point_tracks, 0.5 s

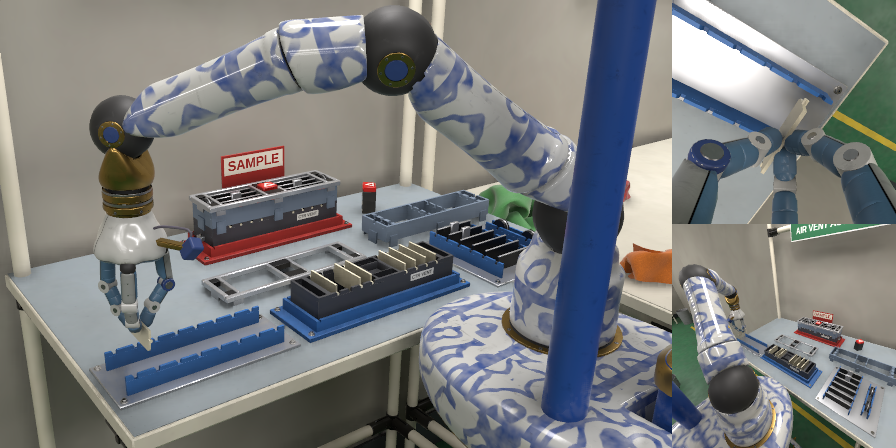R -257 121 977, -3 93 36, -80 19 -57, 3, tips 0 -10 147, 7 5 147, -8 5 147. Base. Camera 563, 2 -93 -37
0: (129.4, 230.7, 0.934)
1: (144.1, 314.8, 0.984)
2: (127.1, 319.5, 0.971)
3: (0.000, -0.010, 0.147)
4: (0.007, 0.005, 0.147)
5: (-0.008, 0.005, 0.147)
base: (0.000, 0.000, 0.000)

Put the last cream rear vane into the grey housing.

0: (213.1, 196.5, 0.991)
1: (222.4, 277.8, 1.040)
2: (209.2, 281.4, 1.029)
3: (0.000, -0.007, 0.146)
4: (0.004, 0.003, 0.145)
5: (-0.005, 0.003, 0.145)
